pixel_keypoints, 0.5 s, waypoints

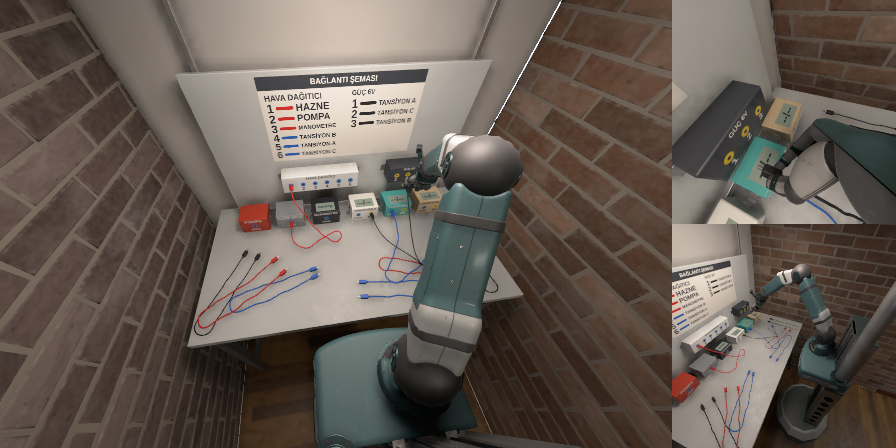R 289 -153 907, -49 7 87, 86 18 47, 3, tips 16 31 124, 16 53 126, 7 45 63. Base. Head -7 50. Camera 811, 0 -64 -77

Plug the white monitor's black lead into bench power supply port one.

R589425543565435541567436534t502517494i504482492m500500500 B500500500 E499503
